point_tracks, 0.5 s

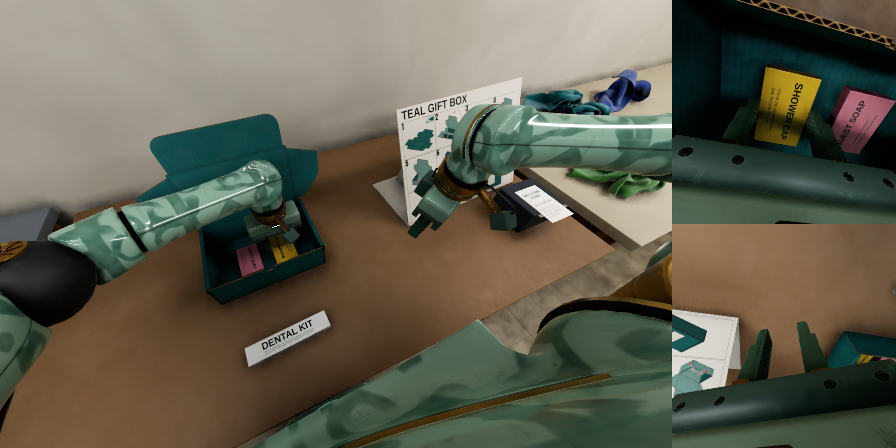R 167 2 467, -13 51 85, -65 60 -46, 31. L -135 53 592, 2 62 79, -91 34 -25, 53. Base. Head -25 52. Camera 526, 0 -61 -79
0: (452.2, 184.9, 0.365)
1: (425.0, 216.6, 0.479)
2: (412.6, 232.0, 0.455)
10: (270.2, 213.2, 0.497)
11: (267.2, 249.5, 0.583)
12: (295.1, 238.9, 0.601)
base: (0.000, 0.000, 0.000)
head: (-0.435, 0.908)

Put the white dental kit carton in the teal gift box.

0: (452.2, 184.9, 0.365)
1: (425.0, 216.6, 0.479)
2: (412.6, 232.1, 0.455)
10: (270.5, 216.1, 0.502)
11: (264.7, 252.5, 0.586)
12: (297.7, 239.8, 0.607)
head: (-0.433, 0.908)
